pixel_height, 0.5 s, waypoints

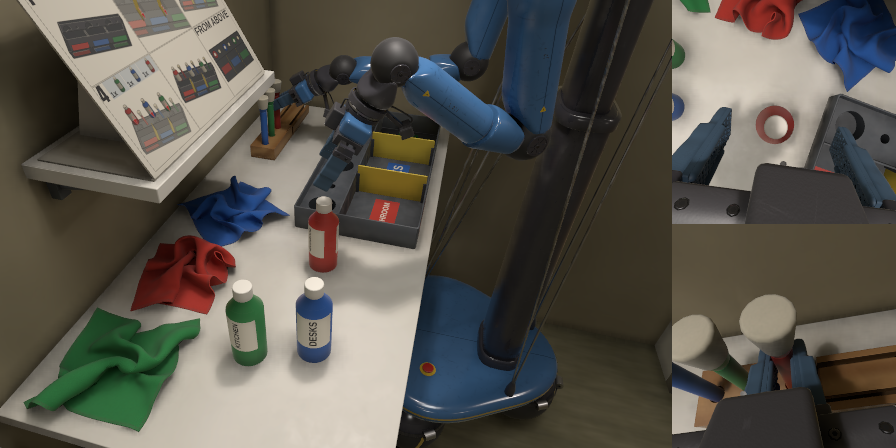R -149 592 1307, -82 53 21, 25 0 97, 17. L -4 470 769, -47 88 4, 8 0 100, 94. Base. Camera 704, 2 62 79, 100 -3 0

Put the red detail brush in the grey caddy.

R279080178500500500483 L325166234 B500500500
